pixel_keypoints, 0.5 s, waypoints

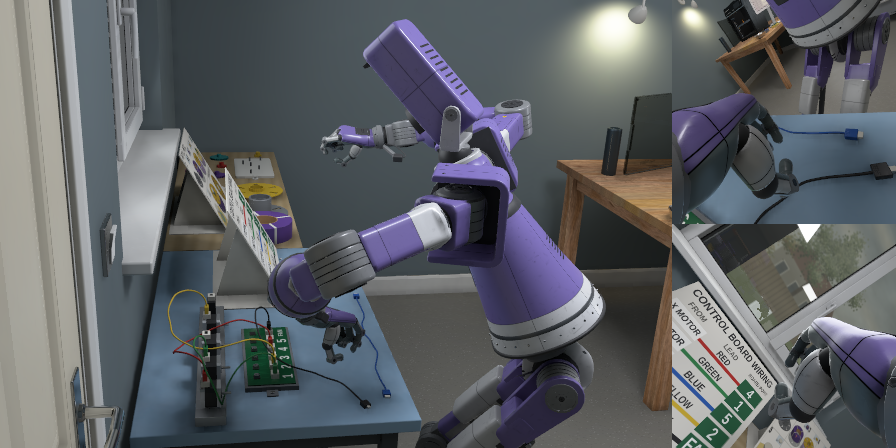R -21 -181 2108, -70 57 44, -71 -51 -48, 14, tips 17 27 106, 17 67 108, 7 43 74, -10 40 66. L 23 283 1614, 17 93 32, -68 34 -65, 13, tips 17 -27 106, 17 -68 107, 7 -43 75, -10 -40 66. Base. Camera 843, 3 -95 -32

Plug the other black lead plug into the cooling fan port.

R522361500497407501486395499t499500500i500501500m500500500r500500500 L505662497512752462527746458t500501500i500499500m500500500r500500500 B500500500
